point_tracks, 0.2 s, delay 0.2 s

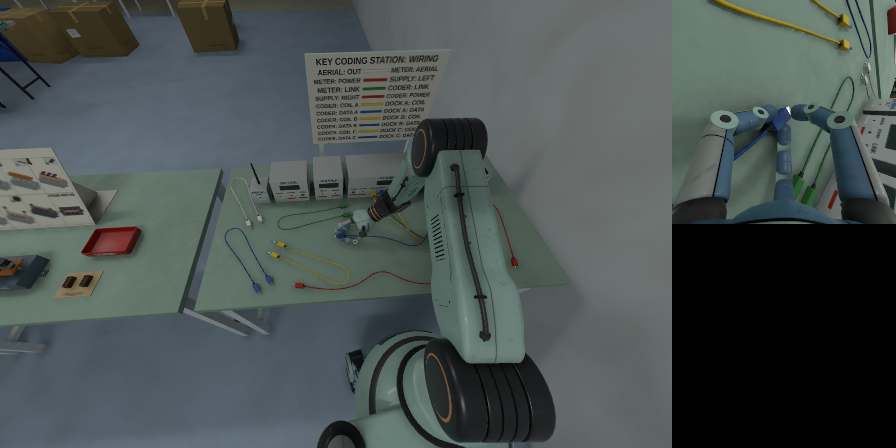R 21 41 872, -73 49 48, -49 -86 13, 19, tips 0 -18 145, 15 9 145, -15 9 145. Base. Head -11 56. Camera 767, 0 -55 -83
0: (364.8, 218.3, 0.814)
1: (342.9, 237.9, 0.870)
2: (337.9, 229.3, 0.875)
3: (0.000, -0.018, 0.145)
4: (0.015, 0.009, 0.145)
5: (-0.015, 0.009, 0.145)
base: (0.000, 0.000, 0.000)
head: (-0.196, 0.983)

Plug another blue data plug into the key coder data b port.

0: (364.7, 218.5, 0.815)
1: (341.6, 236.0, 0.872)
2: (339.0, 231.5, 0.875)
3: (0.000, -0.011, 0.143)
4: (0.008, 0.005, 0.143)
5: (-0.007, 0.002, 0.142)
